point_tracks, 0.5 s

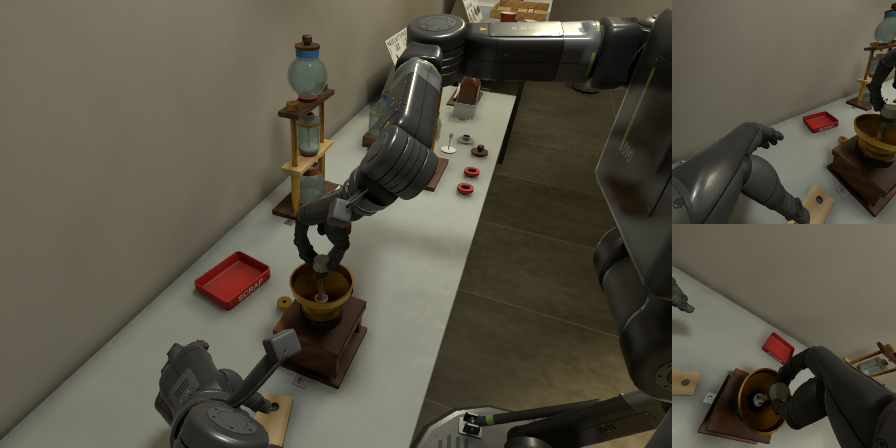R -22 55 679, -2 81 58, -83 -35 45, 19, tips 14 28 124, 25 62 125, 10 63 126, -10 41 57, -22 41 51. L -136 196 557, 18 37 91, 80 49 -35, 96, tips 15 12 123, 21 -106 124, 4 -106 125, -13 -107 122, -28 -104 102. Base. Camera 650, 2 -81 -58
0: (321.1, 192.7, 0.609)
1: (330.9, 263.1, 0.670)
2: (310.6, 253.6, 0.687)
3: (0.014, 0.028, 0.124)
4: (0.025, 0.062, 0.125)
5: (0.010, 0.063, 0.126)
6: (-0.010, 0.041, 0.057)
7: (-0.022, 0.041, 0.051)
10: (182.5, 370.7, 0.448)
11: (262.5, 404.9, 0.537)
12: (198.1, 349.3, 0.578)
13: (0.015, 0.012, 0.123)
14: (0.021, -0.106, 0.124)
15: (0.004, -0.106, 0.125)
16: (-0.013, -0.107, 0.122)
17: (-0.028, -0.104, 0.102)
base: (0.000, 0.000, 0.000)

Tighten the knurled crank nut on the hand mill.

0: (320.9, 193.4, 0.608)
1: (321.7, 263.9, 0.668)
2: (319.6, 254.0, 0.688)
3: (0.023, 0.066, 0.107)
4: (0.021, 0.044, 0.118)
5: (0.005, 0.041, 0.114)
6: (-0.010, 0.042, 0.056)
7: (-0.021, 0.042, 0.051)
10: (182.5, 371.1, 0.447)
11: (262.5, 405.4, 0.536)
12: (198.0, 349.6, 0.577)
